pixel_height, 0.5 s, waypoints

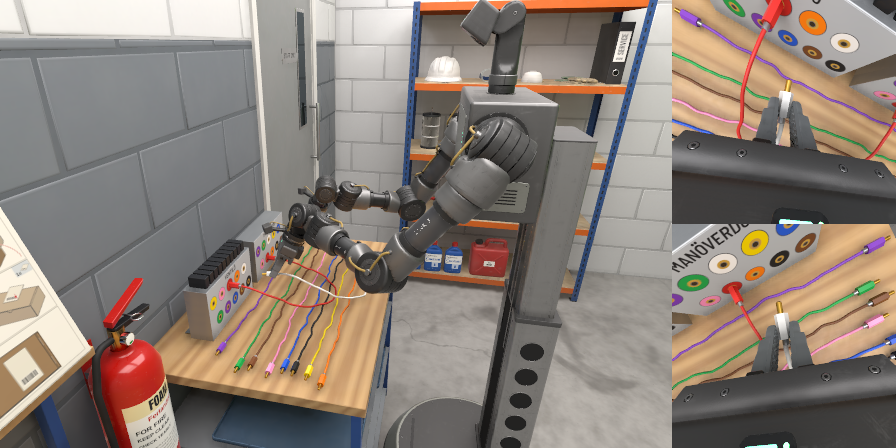R -123 637 1385, -42 88 22, 48 1 88, 15. L -190 637 1105, -48 88 0, -4 -2 100, 15. Base. Camera 771, 0 40 92, 100 0 0

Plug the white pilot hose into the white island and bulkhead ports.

R284237120500470499485 L260267121498530498485 B500500500
